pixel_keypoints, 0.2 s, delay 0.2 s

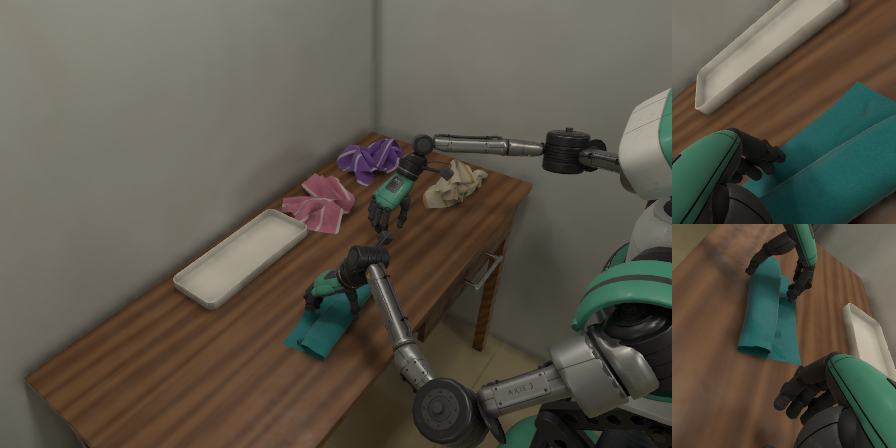R 144 9 1338, 4 78 63, -79 41 -46, 32, tips 15 23 124, 21 70 125, 4 71 125, -12 71 122, -27 72 109. L 3 189 1187, 10 80 59, 84 25 -49, 83, tips 15 0 124, 21 -100 126, 4 -95 125, -13 -96 122, -28 -97 106. Base. Camera 1708, -4 -78 -62

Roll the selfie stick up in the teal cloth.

R557446500564497501547511499t500500500i500501500m500501500r500500500l500501500 L496572508521644509481618510t499502500i500504499m500500500r500500500l500500500
